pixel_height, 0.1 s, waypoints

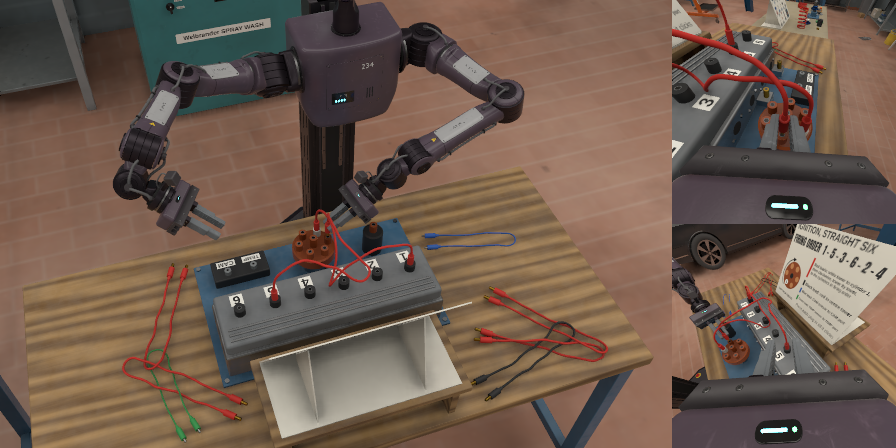R -252 1219 1035, 82 54 -17, -20 0 -98, 23. L -2 1446 1244, -77 49 -41, -47 0 88, 14. Base. Camera 1590, 1 76 65, 100 -1 0

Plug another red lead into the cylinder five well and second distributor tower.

R216228371501501500500 L329228125500500499486 B500500499
